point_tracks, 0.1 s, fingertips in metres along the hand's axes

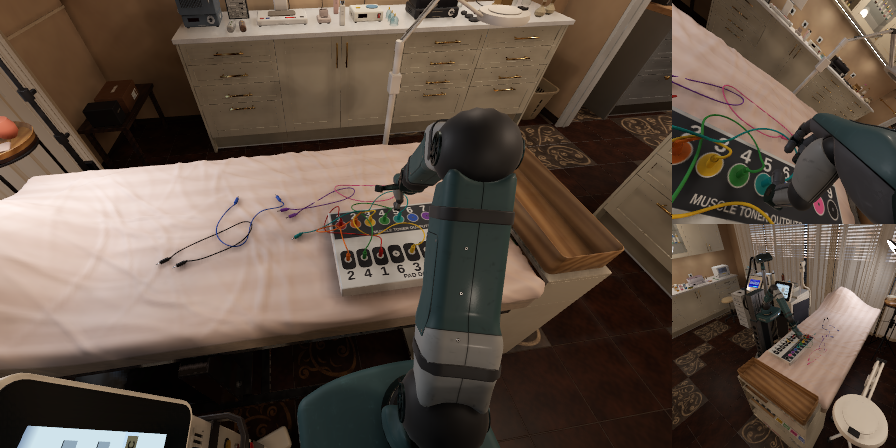R 191 -71 942, -2 64 76, 13 -76 64, 17, tips 17 24 107, 17 70 108, 6 43 74. Base. Head -12 49. Camera 798, 0 -66 -75
0: (402.0, 171.5, 0.850)
1: (394.8, 204.9, 0.930)
2: (394.8, 196.6, 0.954)
3 thumb: (0.017, 0.024, 0.107)
4 index: (0.017, 0.070, 0.108)
5 middle: (0.006, 0.043, 0.074)
base: (0.000, 0.000, 0.000)
head: (-0.214, 0.854)

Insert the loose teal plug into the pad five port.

0: (387.6, 170.2, 0.841)
1: (380.8, 204.0, 0.920)
2: (380.7, 195.7, 0.944)
3 thumb: (0.017, 0.025, 0.106)
base: (0.000, 0.000, 0.001)
